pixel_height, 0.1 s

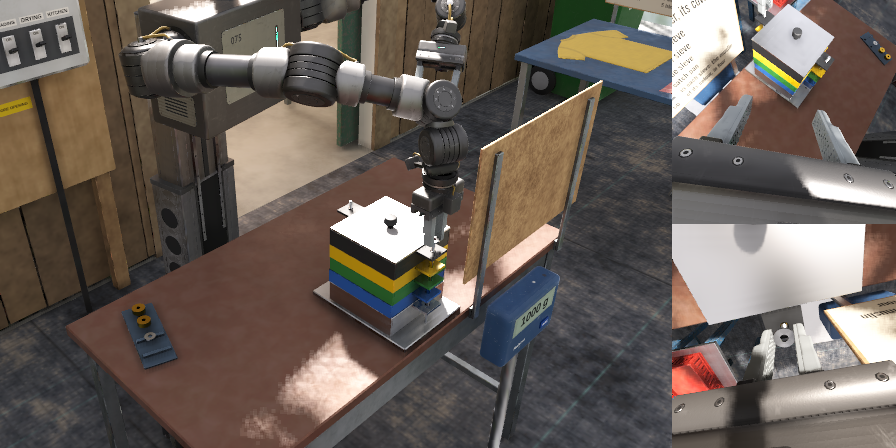R 205 810 1181, 0 100 0, 69 0 72, 23. L 231 650 1531, -22 71 -67, -95 0 31, 71. Base. Camera 1049, 0 55 83, 100 -1 0

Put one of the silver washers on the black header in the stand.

R433237237501500500477 L432093399 B500500500
